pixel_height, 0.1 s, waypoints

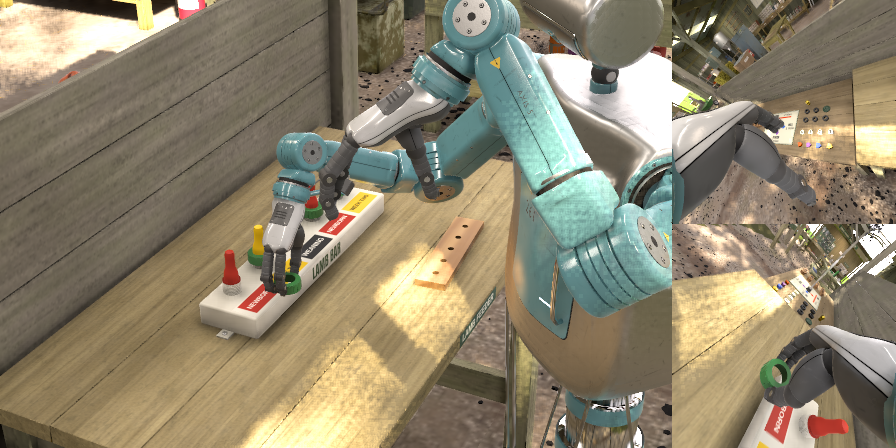R -110 983 1578, 0 100 0, -44 0 -90, 39, tips 15 18 124, 24 73 125, 6 72 125. L 37 557 1066, 0 100 0, 97 0 25, 96, tips 15 12 123, 21 -106 124, 4 -106 125. Base. Camera 1087, -1 48 87, 100 2 0

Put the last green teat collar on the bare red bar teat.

R244243154501479500486t501513498i499494499m500494498 L380196530500500500500 B500500500
